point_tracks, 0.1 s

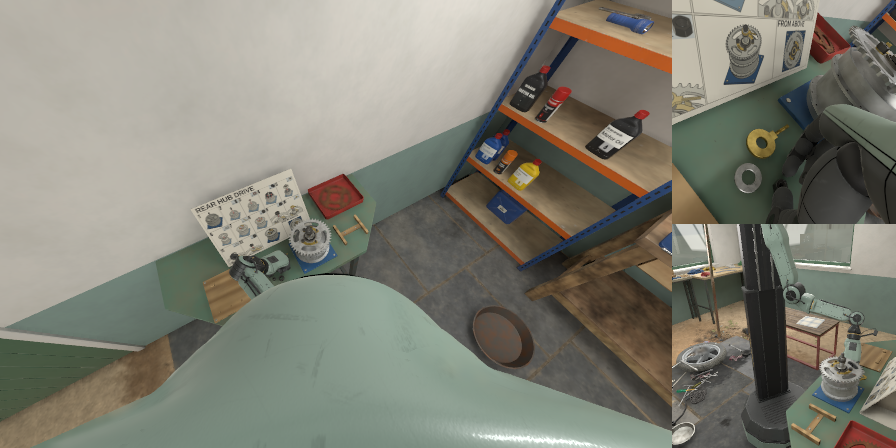R -258 203 1039, -6 59 81, 67 -57 47, 5, tips 22 39 129, 24 74 131, 8 52 89, -14 48 79. Base. Head -3 58. Camera 992, 0 -53 -85
0: (272.6, 256.0, 0.942)
1: (274.5, 270.7, 1.033)
2: (279.0, 266.9, 1.045)
3: (0.022, 0.039, 0.129)
4: (0.024, 0.074, 0.131)
5: (0.008, 0.052, 0.089)
6: (-0.014, 0.048, 0.079)
base: (0.000, 0.000, 0.000)
head: (-0.055, 1.013)

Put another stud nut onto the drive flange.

0: (272.5, 256.0, 0.942)
1: (274.5, 270.6, 1.033)
2: (278.8, 267.0, 1.045)
3: (0.022, 0.040, 0.129)
4: (0.024, 0.072, 0.131)
6: (-0.014, 0.048, 0.080)
